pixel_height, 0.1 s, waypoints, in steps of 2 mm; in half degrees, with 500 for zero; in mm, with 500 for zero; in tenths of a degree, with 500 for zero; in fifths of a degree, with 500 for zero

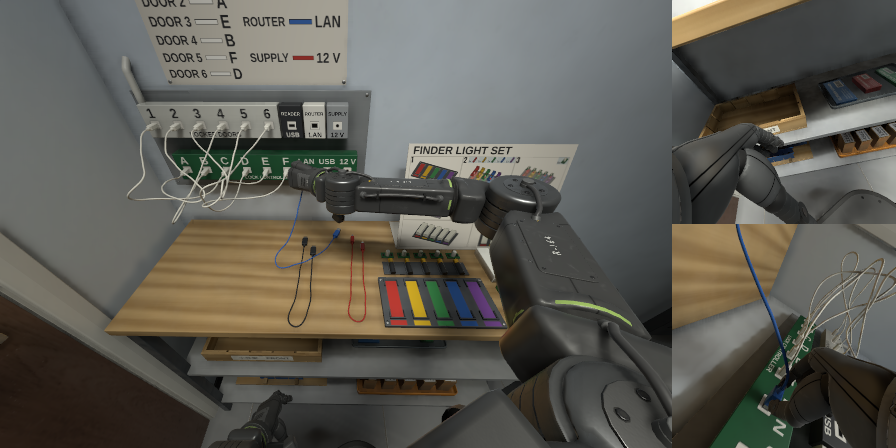R -82 291 553, 1 20 98, -100 0 1, 3, tips 14 28 104, 15 50 105, 6 38 53, -8 35 47, -18 35 43. L -103 665 102, 39 92 -8, 28 -20 -94, 81, tips 13 10 103, 18 -89 104, 3 -90 105, -11 -90 102, -24 -88 86. Base. Head -24 40. Camera 1326, 0 64 76, 100 0 0

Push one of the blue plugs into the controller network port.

R305173517499500500497t503532483i504470483m500500501r500500500l500500500 L289423331500500500500 B500499500 E504501
